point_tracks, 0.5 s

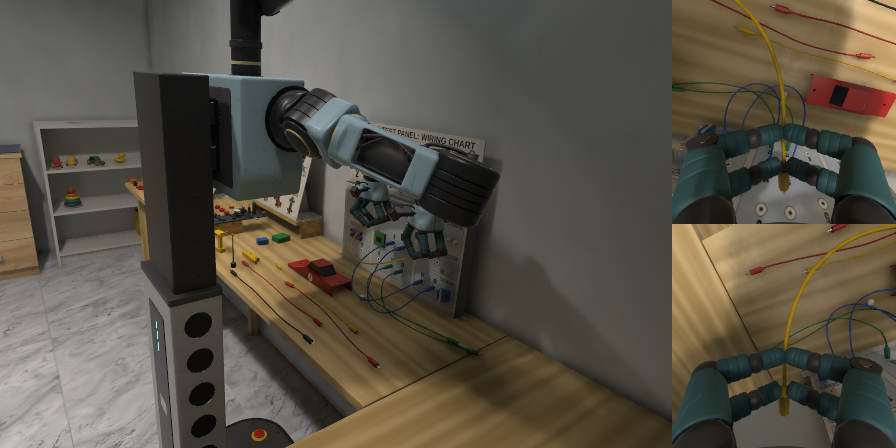R 191 84 997, -5 95 31, -27 -32 91, 0, tips 19 -6 110, 19 8 110, -19 10 108, -19 -10 108. L 93 11 1191, -6 95 31, -74 -25 63, 0, tips 19 6 110, 19 -8 110, -19 -9 109, -19 9 109. Base. Camera 593, 5 -95 -31
0: (426.0, 209.2, 0.960)
1: (421.7, 261.9, 0.988)
2: (417.8, 258.5, 1.006)
3: (0.019, -0.006, 0.110)
4: (0.019, 0.008, 0.110)
5: (-0.019, 0.010, 0.108)
6: (-0.019, -0.010, 0.108)
10: (373.3, 183.7, 1.154)
11: (366.5, 226.2, 1.197)
12: (372.3, 228.1, 1.185)
13: (0.019, 0.006, 0.110)
14: (0.019, -0.008, 0.110)
15: (-0.019, -0.009, 0.109)
16: (-0.019, 0.009, 0.109)
base: (0.000, 0.000, 0.000)

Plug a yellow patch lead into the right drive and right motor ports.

0: (432.9, 210.6, 0.982)
1: (429.6, 262.0, 1.011)
2: (424.0, 258.9, 1.028)
3: (0.019, -0.002, 0.108)
4: (0.019, 0.003, 0.107)
5: (-0.019, 0.008, 0.107)
6: (-0.019, -0.009, 0.107)
10: (388.4, 190.3, 1.184)
11: (382.3, 231.5, 1.229)
12: (387.2, 233.6, 1.213)
13: (0.019, 0.003, 0.108)
14: (0.019, -0.003, 0.107)
15: (-0.019, -0.007, 0.107)
16: (-0.019, 0.007, 0.107)
